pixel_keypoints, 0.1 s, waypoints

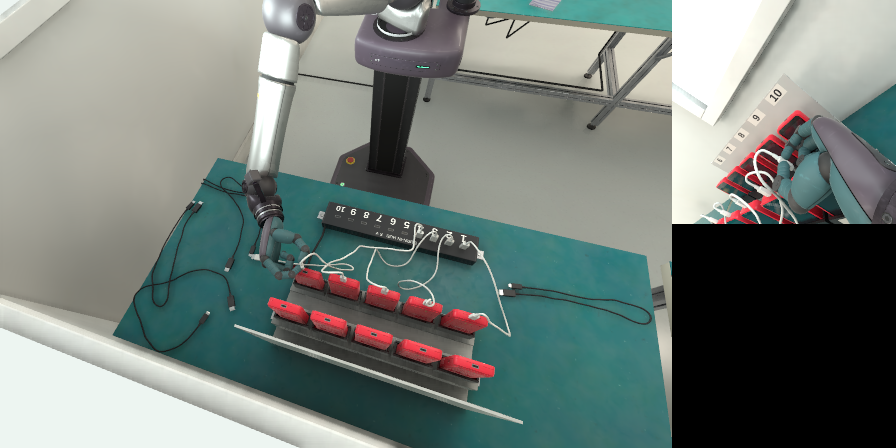R -62 87 613, 85 45 -27, -52 78 -36, 0, tips 18 37 105, 18 57 110, 7 45 63, -10 43 56, -22 41 51. Base. Camera 754, -6 -45 -89

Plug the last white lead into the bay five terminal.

R421523498473554501466570497t502516490i505481485m500500501r500499501l500500500 B500499500
